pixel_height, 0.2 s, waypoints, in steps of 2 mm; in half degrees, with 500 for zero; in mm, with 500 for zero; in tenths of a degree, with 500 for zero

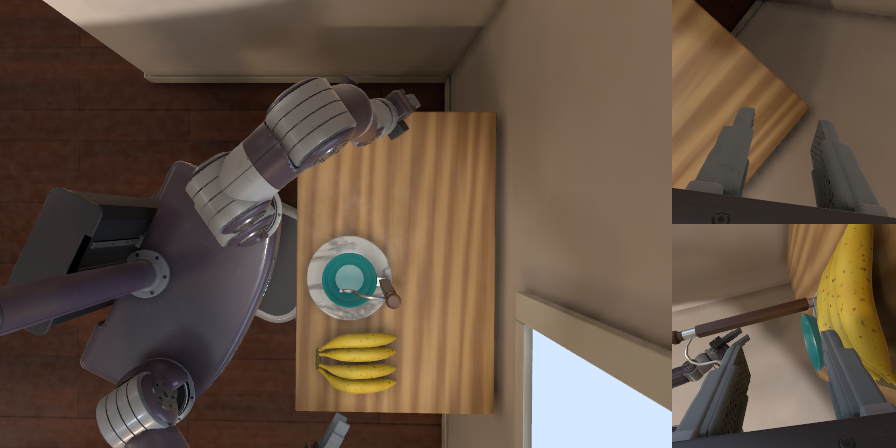R -25 1245 -464, 50 15 86, -10 99 -11, 55. L 105 1121 229, 40 87 28, 72 -49 49, 44. Base. Camera 2172, -3 100 -1, 100 3 0

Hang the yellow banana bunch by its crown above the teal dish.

R341416455500491495500 L402109525500500500500 B500500500
